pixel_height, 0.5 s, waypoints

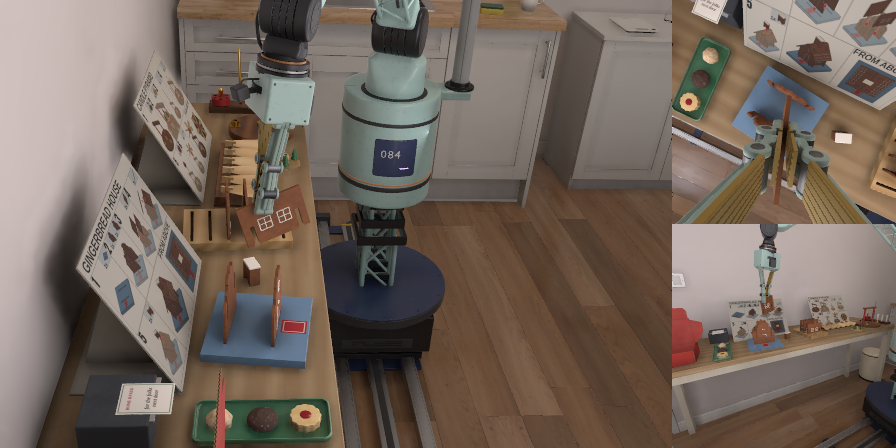R -94 666 1215, -11 99 -11, -38 6 92, 4. Base. Camera 944, 3 50 86, 100 -6 0

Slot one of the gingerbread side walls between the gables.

R244242230501545531496 B500500500
